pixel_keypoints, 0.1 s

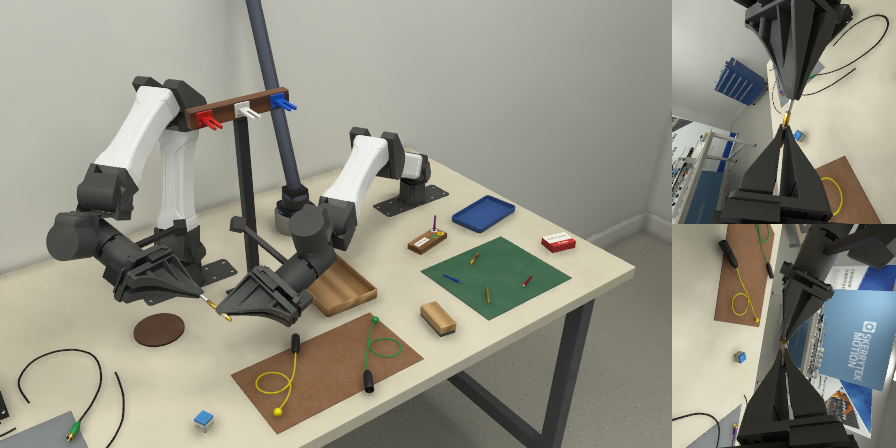R -227 109 1097, 79 57 -21, 43 -77 -47, 4. L -181 134 1088, -68 62 -39, -10 45 89, 6. Camera 824, -1 -86 -51

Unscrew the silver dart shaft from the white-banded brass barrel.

R306534502357606497364591506 L440551500387626498387619503
